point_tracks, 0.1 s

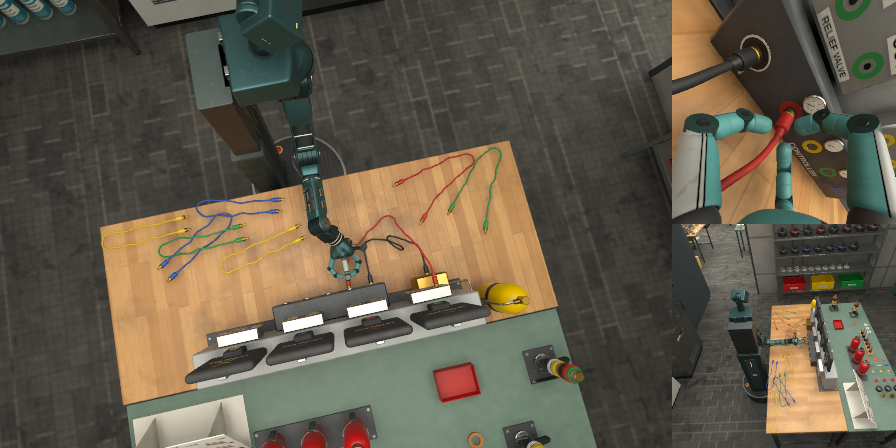R 44 208 1414, 20 96 20, -81 28 -52, 30, tips 0 -24 136, 20 11 136, -20 12 136. Base. Camera 1482, 0 -14 -99
0: (340.4, 248.1, 1.390)
1: (351.8, 275.8, 1.427)
2: (341.4, 280.5, 1.401)
3: (0.000, -0.024, 0.136)
4: (0.020, 0.011, 0.136)
5: (-0.020, 0.012, 0.136)
base: (0.000, 0.000, 0.000)

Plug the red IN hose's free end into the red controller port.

0: (340.4, 248.1, 1.390)
1: (351.6, 275.9, 1.427)
2: (341.7, 280.4, 1.403)
3: (0.000, -0.021, 0.136)
4: (0.018, 0.010, 0.136)
5: (-0.018, 0.011, 0.136)
